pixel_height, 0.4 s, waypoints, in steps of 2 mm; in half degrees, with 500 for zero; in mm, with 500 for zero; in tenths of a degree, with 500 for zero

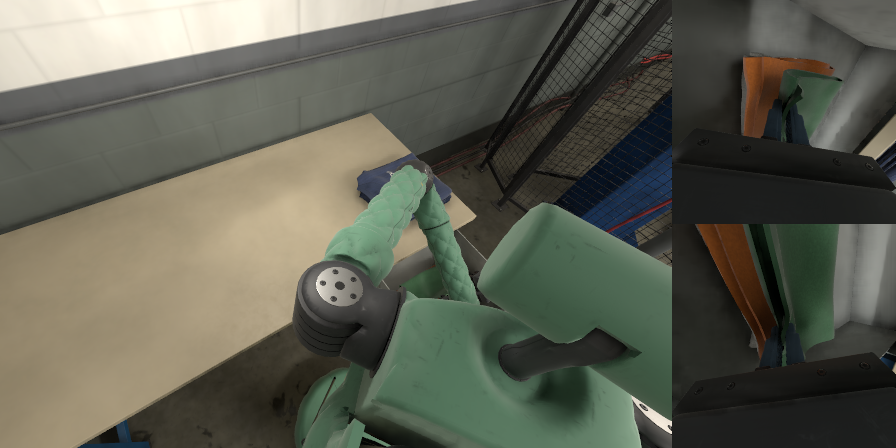R 627 1133 514, -30 83 48, -45 -56 69, 7. L 469 1132 411, -30 82 48, -45 -57 69, 8. Base. Camera 1828, 7 82 57, 100 -9 0

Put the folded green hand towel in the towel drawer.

R462283348501500501497 L429306348500500501499 B500500500
